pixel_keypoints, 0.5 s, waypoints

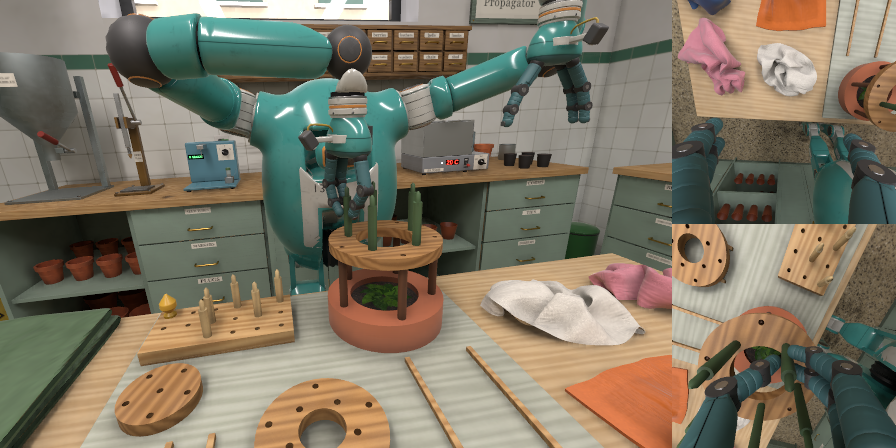R 22 -27 541, 3 95 33, -57 -25 78, 6, tips 0 -12 146, 12 12 147, -12 11 147. L 380 -196 579, 5 95 30, -98 10 -16, 126, tips 0 75 145, 12 -74 147, -12 -74 147. Base. Camera 1160, -4 -95 -30

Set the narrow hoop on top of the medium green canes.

R504314409521442372491431456t500472499i500525500m500526500 L716228500670341501739336501 B499500500
